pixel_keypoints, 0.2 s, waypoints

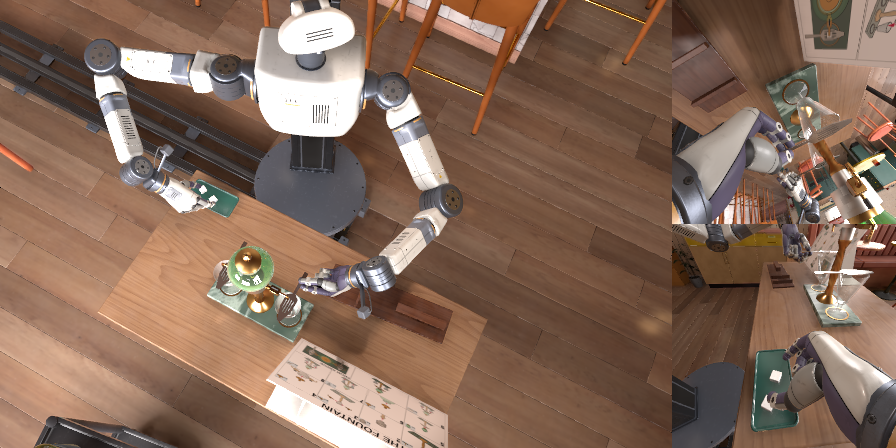R -393 -87 1748, 40 -4 92, 65 72 -25, 38, tips 15 11 124, 15 83 125, 6 44 74, -10 40 65, -21 39 59. L -87 157 1567, -99 -13 4, 1 -42 -91, 0, tips 15 -39 124, 23 -52 125, 6 -51 125, -10 -43 56, -22 -41 51. Base. Camera 2407, 5 -36 -93

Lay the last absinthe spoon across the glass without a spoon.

R343455500365448499373462501t500513500i500488500m500500499r500500500l500500499 L511595505467584504467589508t499488496i499506498m500505498r500501500l500500500 B500500501
